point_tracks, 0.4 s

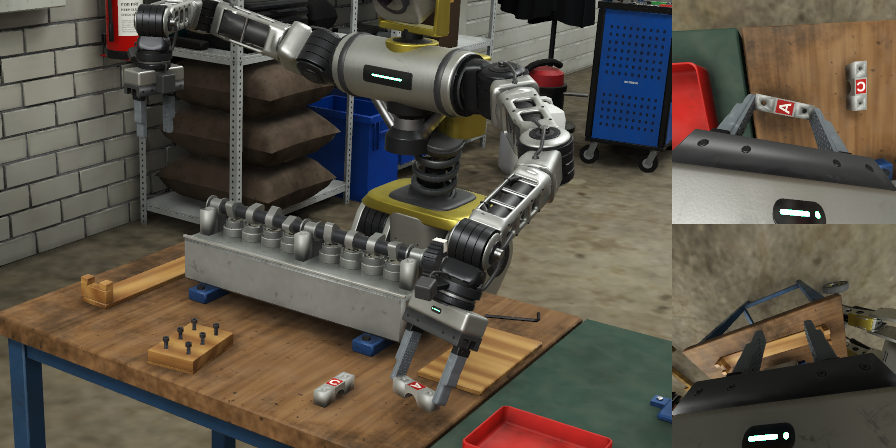R -353 -186 2151, -4 95 32, 66 -21 72, 54. L 117 223 1532, -36 93 4, -62 -27 74, 76. Base. Camera 738, 4 -95 -31
0: (153.1, 66.5, 2.113)
1: (139.0, 130.5, 2.124)
2: (168.8, 124.7, 2.177)
10: (450.0, 302.9, 1.527)
11: (396.2, 370.7, 1.567)
12: (442.7, 396.5, 1.497)
base: (0.000, 0.000, 0.000)

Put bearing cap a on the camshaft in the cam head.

0: (153.1, 66.4, 2.113)
1: (138.9, 130.4, 2.124)
2: (168.7, 124.7, 2.177)
10: (456.0, 235.8, 1.498)
11: (404.6, 305.8, 1.545)
12: (442.8, 328.8, 1.472)
